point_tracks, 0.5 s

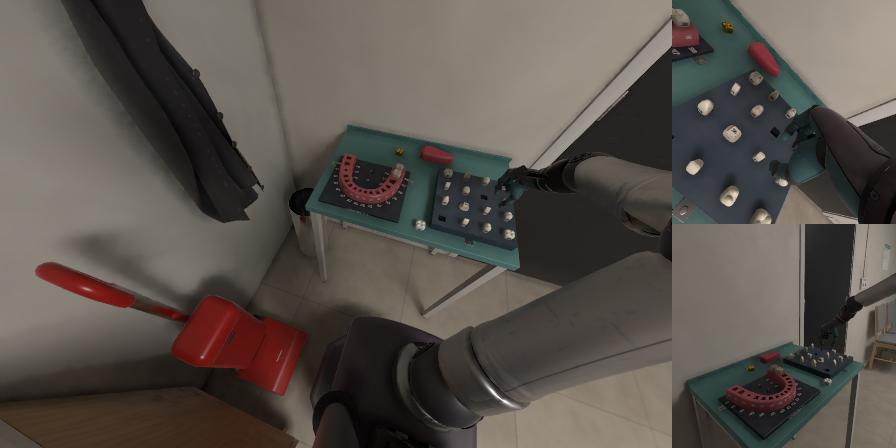R 497 -81 677, -1 56 83, 12 -82 55, 21, tips 16 21 124, 16 72 125, 7 43 74, -10 40 66, -21 39 59. Base. Camera 1416, 0 -56 -83
0: (528.2, 165.7, 0.577)
1: (501.3, 201.5, 0.666)
2: (497.4, 191.2, 0.688)
3: (0.016, 0.021, 0.124)
4: (0.016, 0.072, 0.125)
5: (0.007, 0.043, 0.074)
6: (-0.010, 0.040, 0.066)
7: (-0.021, 0.039, 0.059)
base: (0.000, 0.000, 0.000)

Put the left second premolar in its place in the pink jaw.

0: (538.2, 186.5, 0.602)
1: (509.9, 218.0, 0.691)
2: (508.9, 208.0, 0.713)
3: (0.015, 0.021, 0.124)
4: (0.015, 0.072, 0.125)
5: (0.007, 0.044, 0.073)
